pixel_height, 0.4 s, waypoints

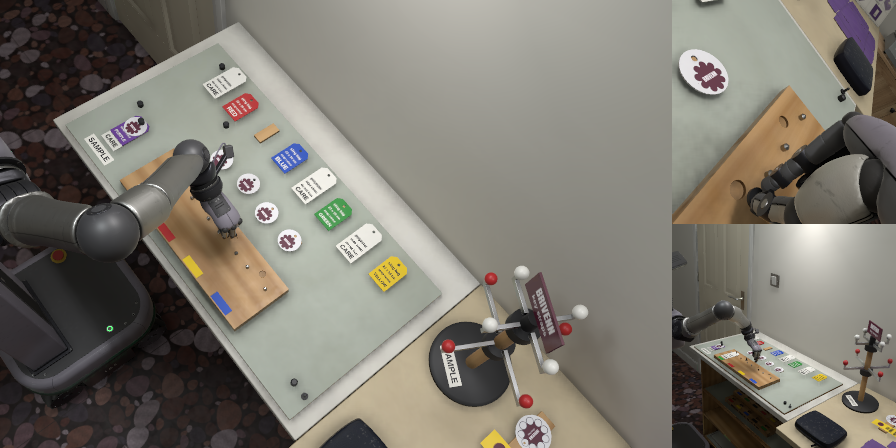R -91 1234 550, 0 100 0, 64 0 -77, 0, tips 12 28 105, 14 43 105, 5 37 61, -8 34 54. Base. Camera 1314, 10 90 42, 99 -11 0

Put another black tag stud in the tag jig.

R232229079500500499500t500503500i500500500m500500501r500500501
